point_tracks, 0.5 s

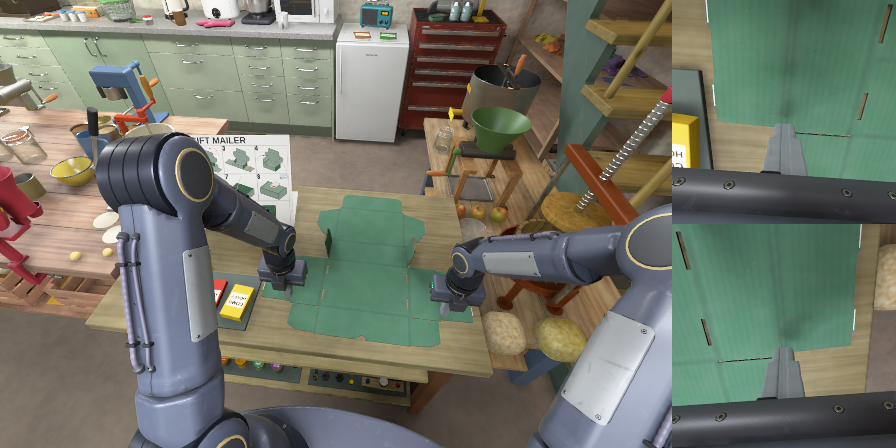R 278 219 757, 0 69 73, 99 10 -10, 0. L -128 180 795, 0 69 73, 99 10 -10, 0. Base. Head 11 47. Camera 740, 0 -69 -73
0: (458.5, 283.8, 0.670)
1: (440.2, 308.7, 0.758)
2: (448.3, 309.7, 0.756)
10: (280.9, 264.2, 0.708)
11: (290.6, 290.9, 0.794)
12: (283.3, 290.0, 0.796)
base: (0.000, 0.000, 0.000)
head: (0.200, 0.812)

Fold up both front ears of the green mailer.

0: (464.8, 305.1, 0.647)
1: (445.3, 328.4, 0.735)
2: (453.6, 329.5, 0.733)
10: (272.6, 281.7, 0.689)
11: (283.4, 307.3, 0.775)
12: (275.8, 306.2, 0.777)
